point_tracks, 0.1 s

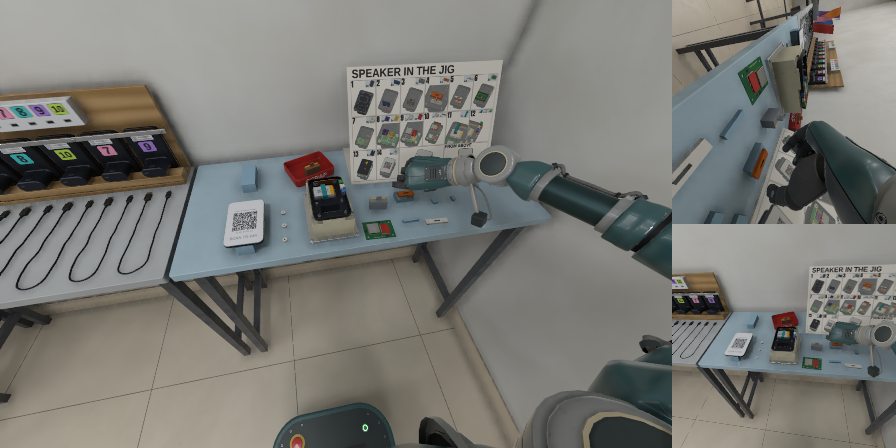R 193 -106 663, -7 -8 99, -100 2 -7, 34, tips 15 13 124, 15 81 125, 7 44 74, -10 40 66, -22 39 60. Base. Camera 497, 0 -64 -77
0: (427.3, 178.6, 0.544)
1: (417.6, 182.9, 0.665)
2: (397.6, 183.1, 0.661)
3: (0.015, 0.013, 0.124)
4: (0.015, 0.081, 0.125)
5: (0.007, 0.044, 0.074)
6: (-0.010, 0.040, 0.066)
7: (-0.022, 0.039, 0.060)
base: (0.000, 0.000, 0.000)

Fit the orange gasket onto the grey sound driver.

0: (424.4, 168.9, 0.540)
1: (418.2, 182.7, 0.660)
2: (397.7, 181.7, 0.660)
3: (0.014, 0.013, 0.124)
4: (0.015, 0.080, 0.125)
7: (-0.021, 0.039, 0.060)
